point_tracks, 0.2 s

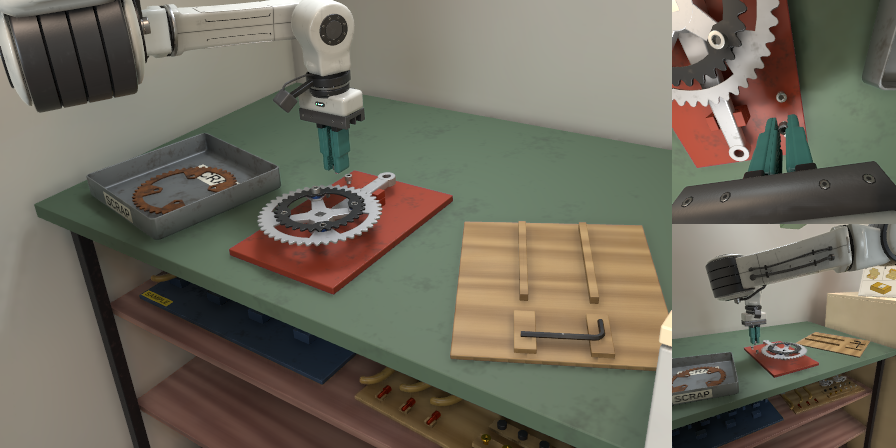R 0 -101 1239, 9 87 48, -78 -24 58, 11. Base. Camera 575, -9 -87 -48
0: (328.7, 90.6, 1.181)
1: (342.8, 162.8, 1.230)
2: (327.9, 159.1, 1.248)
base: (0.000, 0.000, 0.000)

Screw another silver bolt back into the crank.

0: (325.6, 76.0, 1.148)
1: (337.4, 150.1, 1.200)
2: (327.6, 147.8, 1.212)
